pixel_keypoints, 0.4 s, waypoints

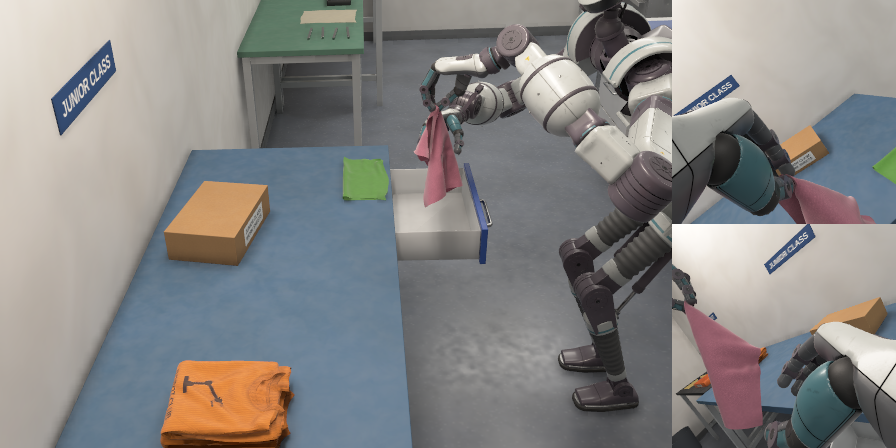R 318 -220 2137, 9 80 -60, -97 -7 -24, 46, tips 22 25 153, 30 91 154, 5 91 154. L 254 -303 1873, -32 77 56, 91 41 -4, 0, tips 21 -51 151, 29 -68 154, 6 -65 152. Base. Camera 1892, -4 -86 -51

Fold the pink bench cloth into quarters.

R599341500622378493598377492t500500500i500500500 L616240487601305491594299493t503481492i500515494m500504498 B500500500
